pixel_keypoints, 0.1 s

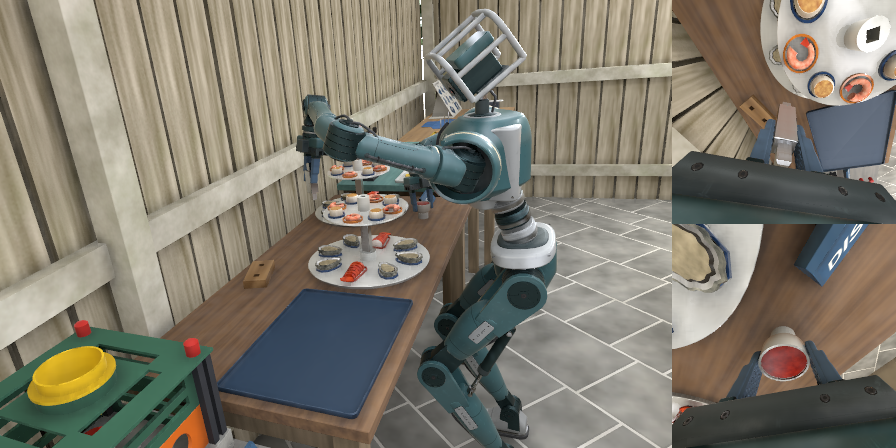R 329 -65 1871, 16 97 17, 92 -21 34, 57. L -75 -136 1466, -8 97 24, 58 24 -78, 26. Base. Camera 1446, -10 -93 -35

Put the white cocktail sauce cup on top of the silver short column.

R581426500578475501593470499 L490362499491425504487423489 B500500500
